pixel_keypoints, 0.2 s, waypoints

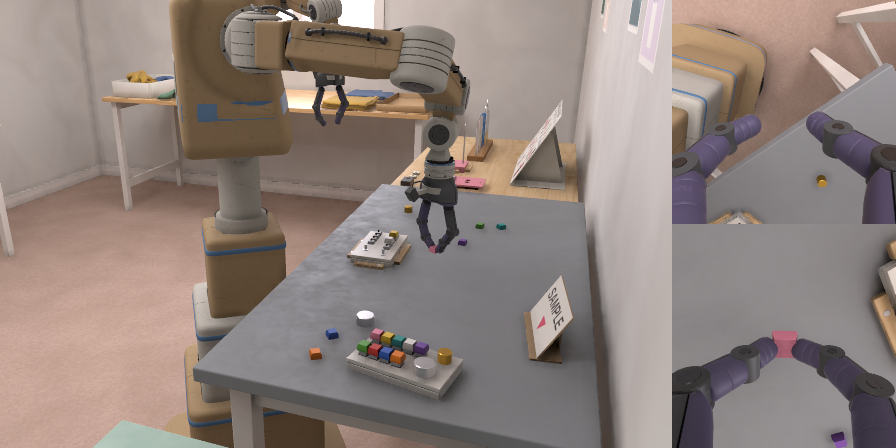R 206 42 1252, 1 94 34, -59 -27 76, 9, tips 0 -13 145, 0 13 146. L -16 -301 1755, 0 94 35, 83 -20 53, 32, tips 0 24 147, 0 -24 147. Base. Camera 1378, -1 -94 -34

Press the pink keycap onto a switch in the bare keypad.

R587426540588508543581505535t500527484i500461474 L493281500502342501485345499i500500500 B500500500
